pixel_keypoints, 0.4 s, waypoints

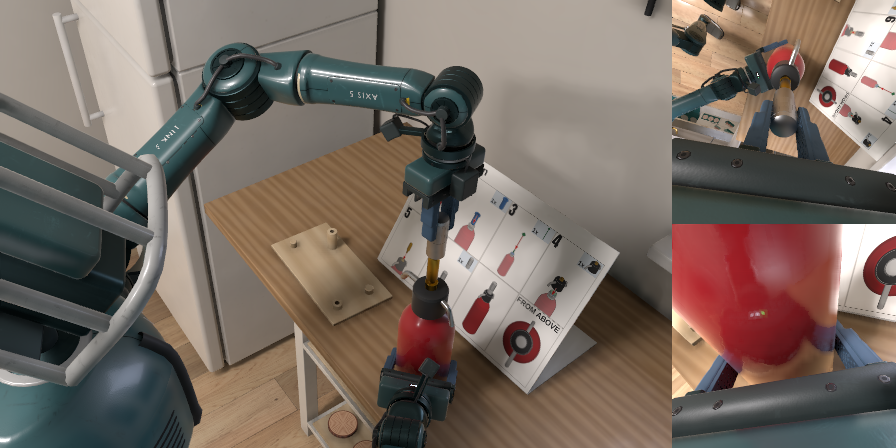R 151 239 1238, 26 -37 89, 96 18 -21, 91. L 145 2 1012, 1 75 66, 75 -44 50, 27. Base. Camera 1075, 0 -74 -67

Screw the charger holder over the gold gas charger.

R574766500557695499614713501 L607417518607508514590525519 B500500500
